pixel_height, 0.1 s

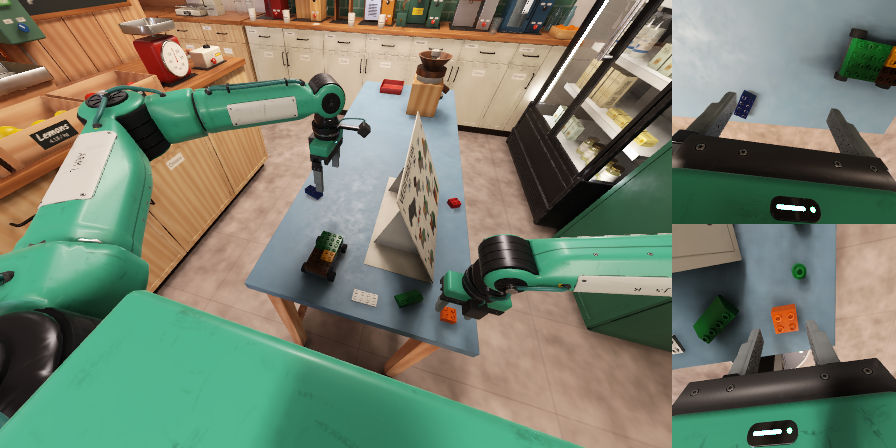R 270 524 182, 0 100 -1, 96 0 -29, 52. L -23 402 522, 0 100 0, -35 0 -94, 110. Base. Head 17 50. Camera 574, 0 77 64, 100 0 0

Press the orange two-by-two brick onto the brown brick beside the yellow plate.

R450311029 L327174172500500500500 B500500500
